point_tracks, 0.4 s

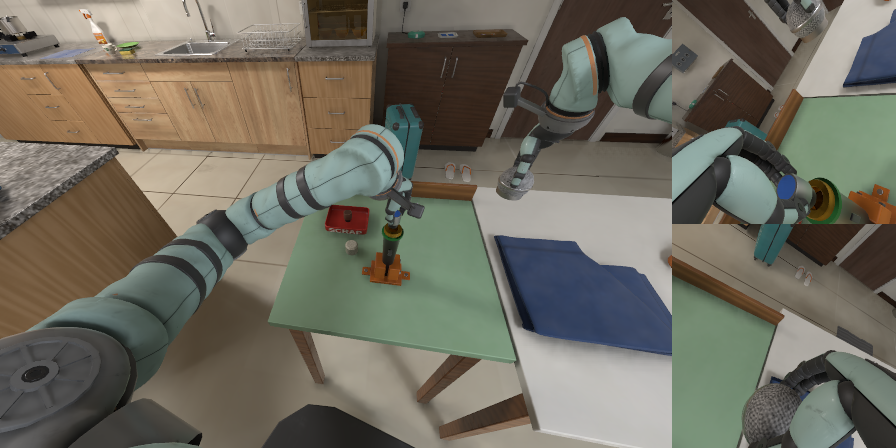R 346 -86 486, -19 88 45, 55 -28 79, 50, tips 13 7 105, 17 70 105, 3 70 105. L 119 -17 508, 5 68 73, -58 62 -53, 20, tips 13 -24 104, 18 -56 105, 3 -56 105. Base. Camera 583, -5 -68 -73
0: (550.2, 111.5, 0.432)
1: (514.9, 181.1, 0.458)
2: (514.5, 175.9, 0.513)
3: (0.013, 0.007, 0.105)
4: (0.017, 0.070, 0.105)
5: (0.003, 0.070, 0.105)
10: (402.3, 163.4, 0.421)
11: (389.4, 220.5, 0.498)
12: (398.4, 208.6, 0.519)
13: (0.013, -0.024, 0.104)
14: (0.018, -0.056, 0.105)
15: (0.003, -0.056, 0.105)
base: (0.000, 0.000, 0.000)

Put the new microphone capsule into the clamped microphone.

0: (550.2, 111.4, 0.432)
1: (514.9, 180.4, 0.464)
2: (514.5, 176.3, 0.507)
3: (0.015, 0.032, 0.101)
4: (0.017, 0.053, 0.103)
5: (0.004, 0.062, 0.104)
10: (403.1, 167.2, 0.425)
11: (391.7, 220.9, 0.506)
12: (397.3, 213.5, 0.519)
13: (0.014, -0.033, 0.102)
14: (0.018, -0.050, 0.104)
15: (0.004, -0.053, 0.104)
